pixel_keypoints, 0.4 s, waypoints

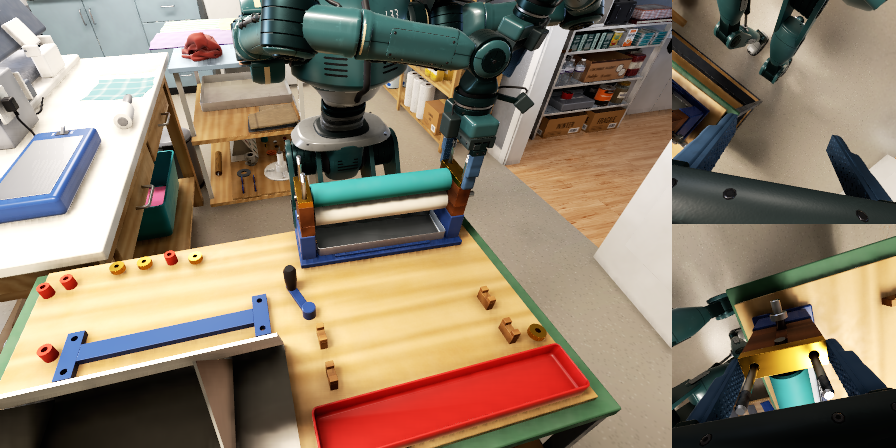R 233 -106 694, 1 76 66, 20 64 -74, 84. L 346 -320 775, -16 60 78, 75 -44 49, 94. Base. Camera 548, -1 -75 -66

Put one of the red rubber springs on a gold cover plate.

R634327499606394507633442491 B500500500
